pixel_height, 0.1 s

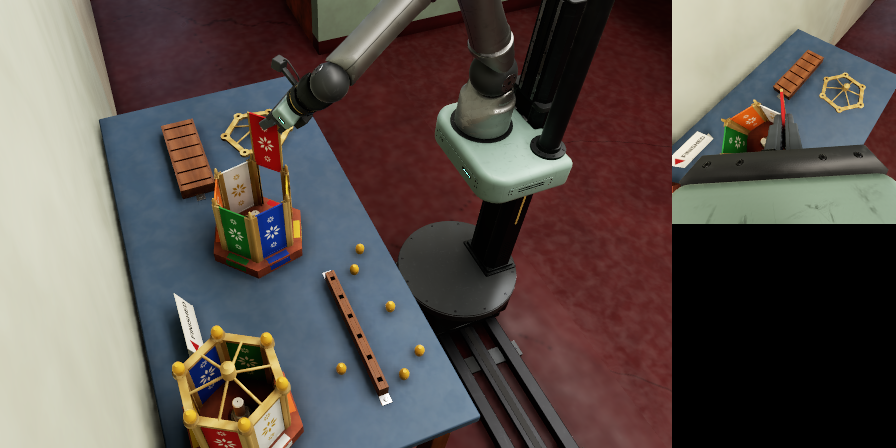R -155 876 1035, -64 71 31, 44 0 90, 3. Camera 1202, 0 76 64, 100 0 0

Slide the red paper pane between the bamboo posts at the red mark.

R266124317500500500497
